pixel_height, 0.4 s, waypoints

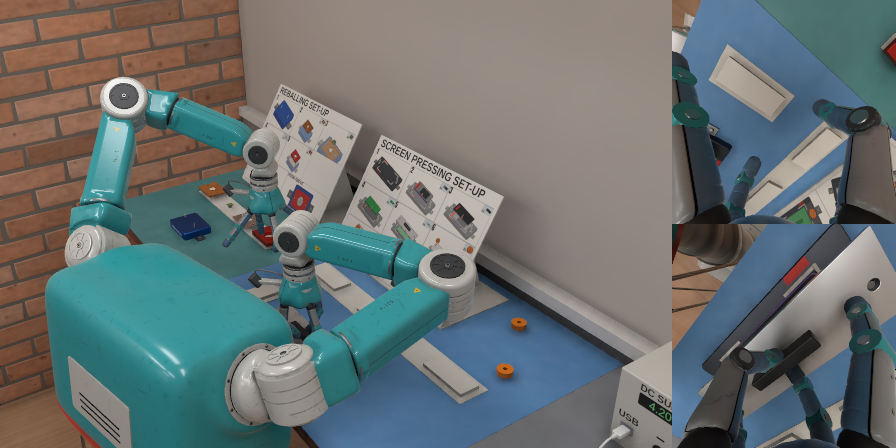R -88 870 1206, 0 100 -1, 84 1 55, 7, tips 0 -10 122, 76 0 122, 0 11 122, -81 0 120. L -171 812 1476, 0 100 0, -43 0 90, 75, tips 0 44 123, 96 0 108, 0 -44 123, -96 0 108. Base. Camera 938, -1 47 88, 100 3 0

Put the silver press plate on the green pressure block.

R302334058501500501493t500524481i501500500m500466471r496500497 L267238124500500500501t500500500i500500500m500500500r500500500 B500500500
